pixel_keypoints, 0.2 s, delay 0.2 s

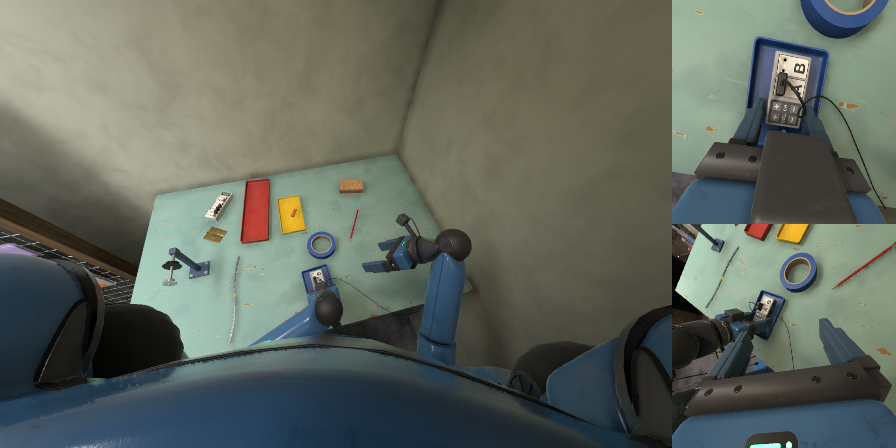R 119 97 669, -65 22 73, 56 -51 66, 94. L -53 235 787, -15 8 99, 95 -26 16, 54. Base. Camera 812, 0 -53 -84

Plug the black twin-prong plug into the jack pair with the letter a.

R574539500529565500546531500 L487609435495595445474606444 B500500500
